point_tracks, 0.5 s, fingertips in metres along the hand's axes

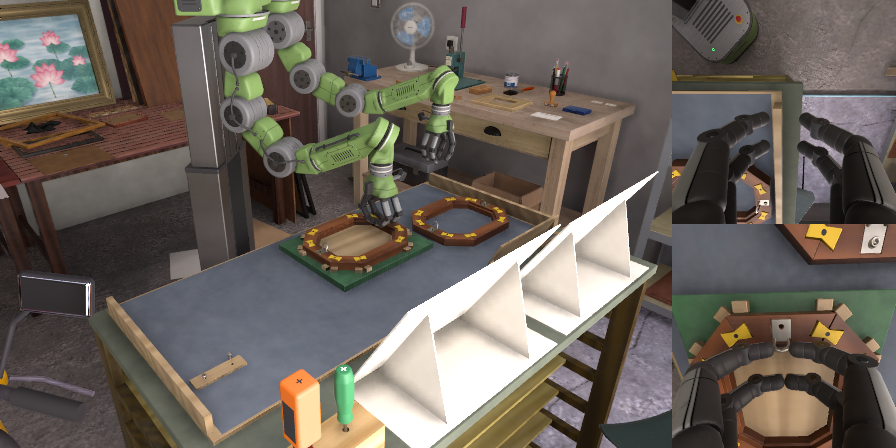R 120 -1 1506, 1 89 46, 64 35 -68, 14, tips 19 -17 131, 18 13 131, -18 8 128, -18 -8 128. L 336 -221 1814, 2 89 46, 78 -30 55, 32, tips 19 24 146, 18 -24 147, -18 -24 147, -18 24 147. Base. Camera 1633, -2 -89 -46
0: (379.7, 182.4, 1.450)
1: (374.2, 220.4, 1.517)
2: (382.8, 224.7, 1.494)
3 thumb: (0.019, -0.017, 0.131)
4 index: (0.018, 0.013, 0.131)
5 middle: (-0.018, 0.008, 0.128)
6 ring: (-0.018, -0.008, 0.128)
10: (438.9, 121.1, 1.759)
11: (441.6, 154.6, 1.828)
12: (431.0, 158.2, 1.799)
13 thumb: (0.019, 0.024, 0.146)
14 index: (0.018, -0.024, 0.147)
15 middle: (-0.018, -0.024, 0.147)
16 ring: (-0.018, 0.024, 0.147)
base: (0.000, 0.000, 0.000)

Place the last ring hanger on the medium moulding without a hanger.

0: (379.7, 182.1, 1.450)
1: (375.9, 221.1, 1.512)
2: (381.1, 223.6, 1.499)
3 thumb: (0.019, -0.012, 0.129)
4 index: (0.018, 0.007, 0.127)
5 middle: (-0.018, 0.007, 0.128)
6 ring: (-0.018, -0.007, 0.128)
10: (438.9, 121.1, 1.759)
11: (441.6, 154.6, 1.828)
12: (430.9, 158.2, 1.800)
14 index: (0.018, -0.024, 0.146)
16 ring: (-0.018, 0.025, 0.146)
